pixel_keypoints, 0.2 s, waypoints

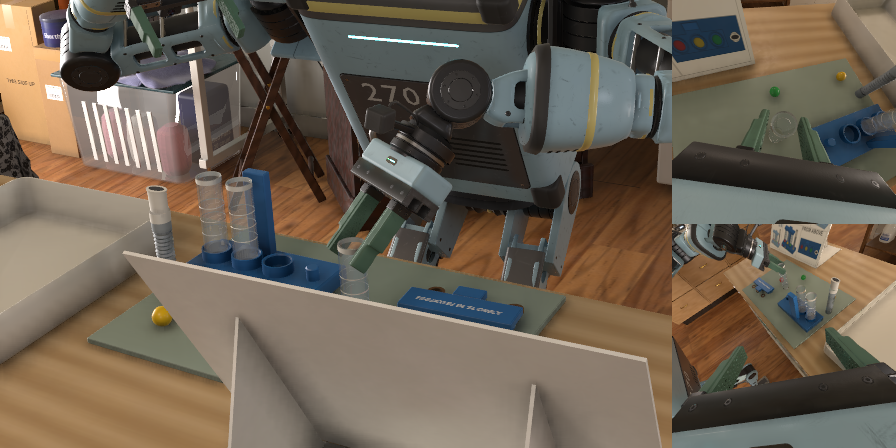R -186 -251 1503, 45 81 -38, -86 28 -42, 110. L 16 30 1226, -57 82 1, -48 -34 81, 40. Camera 657, -6 -90 -42

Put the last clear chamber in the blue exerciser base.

L575405500509535487518545513
